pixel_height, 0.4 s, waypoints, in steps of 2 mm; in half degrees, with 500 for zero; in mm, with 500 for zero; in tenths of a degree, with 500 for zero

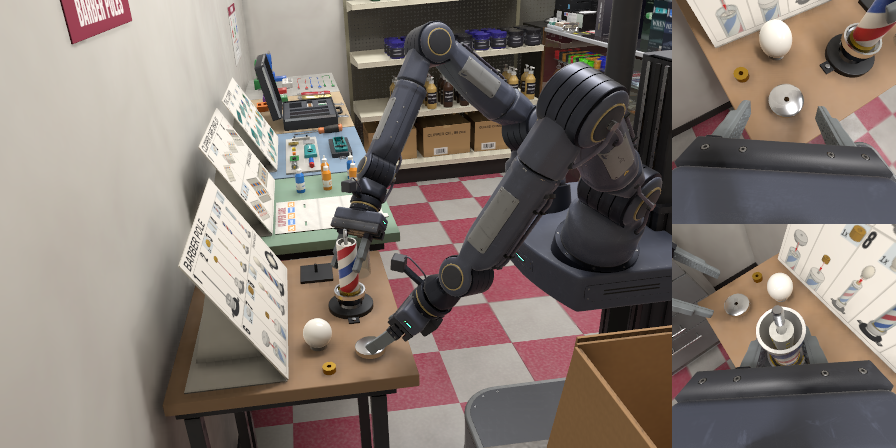R -26 594 1068, -36 68 -64, -87 0 48, 41. L 40 645 887, -60 72 35, 51 0 86, 86. Base. Camera 1504, -3 42 91, 100 8 0

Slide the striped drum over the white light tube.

R345265454499500499492 L384331430 B500500500
